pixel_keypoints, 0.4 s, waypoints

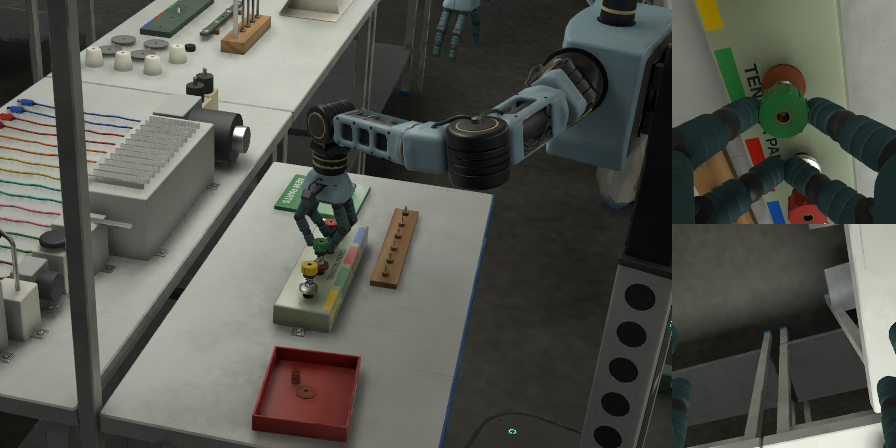R 263 -390 2230, -6 88 47, -48 39 -79, 112, tips 19 -66 131, 19 66 131, -19 66 131, -19 -66 131. L -19 23 1809, -6 88 47, -90 -25 36, 21, tips 19 18 131, 19 -19 131, -19 -6 127, -19 6 126. Base. Camera 981, 6 -88 -47

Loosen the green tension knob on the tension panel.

R625152500 L481427498471521490483515507t500486494i500521491m500508497r500493496 B500500500
